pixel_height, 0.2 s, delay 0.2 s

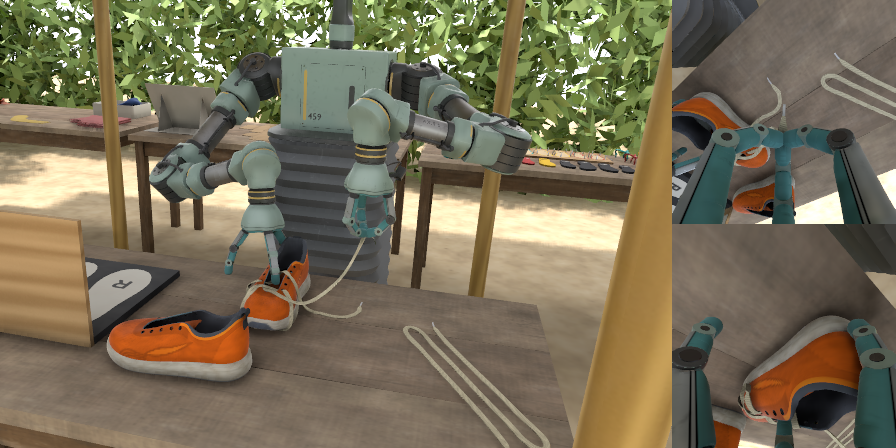R -137 491 1124, 6 99 -15, 99 -8 -10, 142, tips 0 -82 146, 70 44 146, -67 39 148. L 76 363 1021, 0 100 0, 95 0 -31, 0, tips 0 6 134, 6 -4 134, -6 -4 134. Base. Camera 535, 1 32 95, 100 -5 0

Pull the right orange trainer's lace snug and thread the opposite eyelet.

R263250088501498500499t500499500i497498501m503501500 L365234171t500494495i492505494m507505494 B500500500
